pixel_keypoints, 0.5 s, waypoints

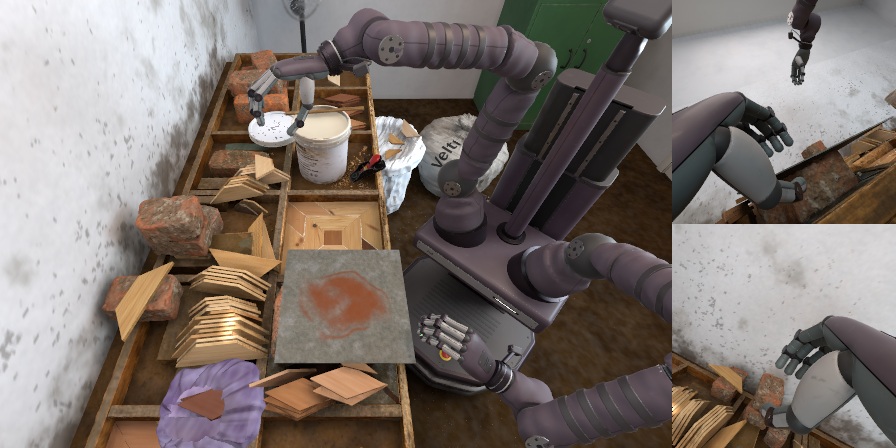R -119 -202 703, -42 79 45, -88 -23 -41, 46, tips 15 11 139, 21 73 140, 4 72 140, -12 73 136, -27 76 121. L 208 238 790, -78 -18 59, 29 73 61, 42, tips 15 -13 139, 21 -70 140, 4 -71 140, -13 -70 136, -27 -73 121. Camera 892, 0 -63 -78

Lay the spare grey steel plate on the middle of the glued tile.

R462262500457359502423340498t500501500i500500500m500500500r500501500l500500500 L617677511567654504564638516t500493500i500510500m500508500r500512500l500511500
